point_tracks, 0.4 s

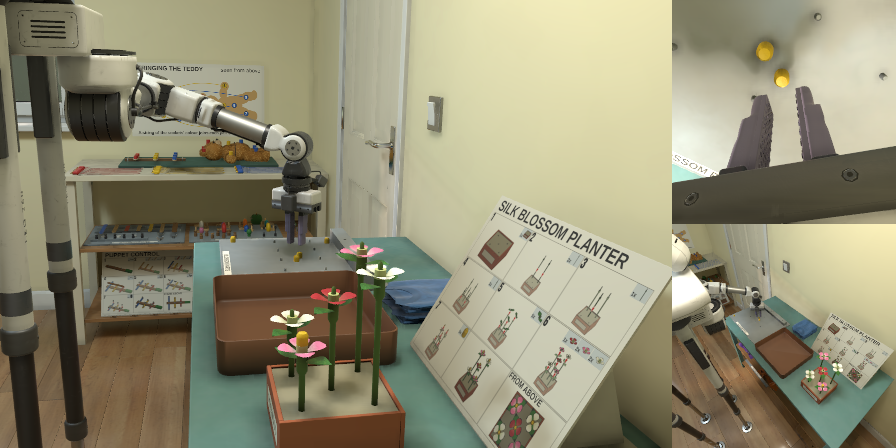R -96 36 1565, -2 97 24, 88 13 -46, 20. Base. Camera 466, 2 -97 -23
0: (295.6, 189.0, 1.536)
1: (288.1, 236.8, 1.574)
2: (302.4, 239.2, 1.555)
base: (0.000, 0.000, 0.000)

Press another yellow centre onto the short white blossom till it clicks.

0: (296.1, 194.5, 1.542)
1: (288.2, 242.2, 1.578)
2: (303.3, 244.3, 1.563)
